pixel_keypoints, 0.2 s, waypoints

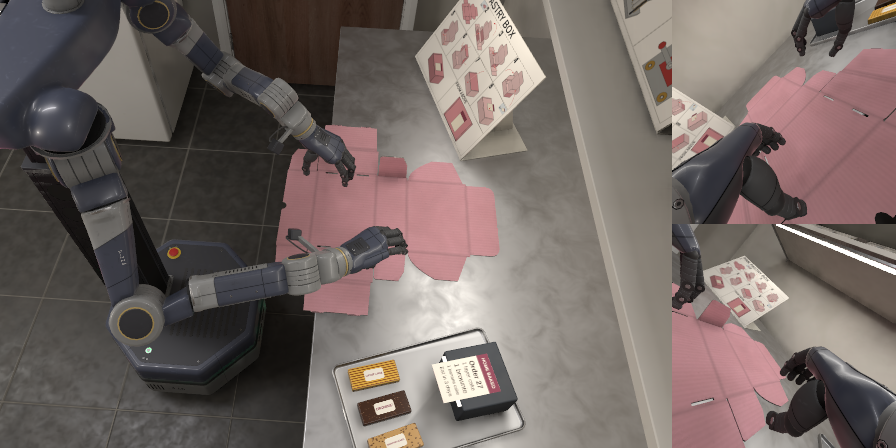R 101 62 1211, 47 29 84, 68 -72 -14, 54, tips 15 12 125, 21 81 125, 4 82 125, -12 82 122, -27 85 109. L -24 -117 1355, -1 56 83, -96 -24 15, 84, tips 15 3 124, 21 -96 126, 4 -96 125, -12 -97 122, -27 -96 107. Base. Camera 1130, 2 -55 -83

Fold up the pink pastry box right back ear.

R527539493544574493566530489i500500500m500500500r500500500l500500500 L486390519470432519507445516t500500500i500501500m500500500r500500500l499499499 B501500500
